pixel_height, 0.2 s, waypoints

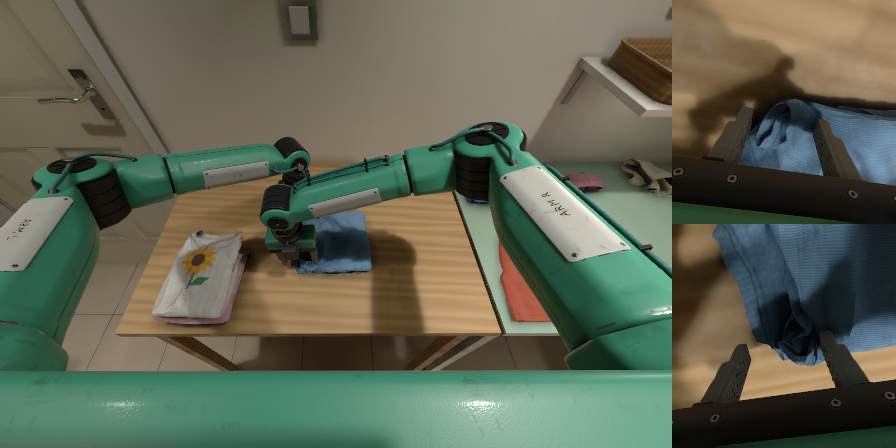R -94 622 352, 8 100 0, 100 -8 0, 68. L -88 622 502, 8 100 -2, 100 -8 1, 60. Base. Head 0 53. Camera 660, 0 80 60, 100 0 0

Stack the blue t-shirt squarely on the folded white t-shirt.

R299261029500500500500 L305216028500500500500 B500500500 E499500
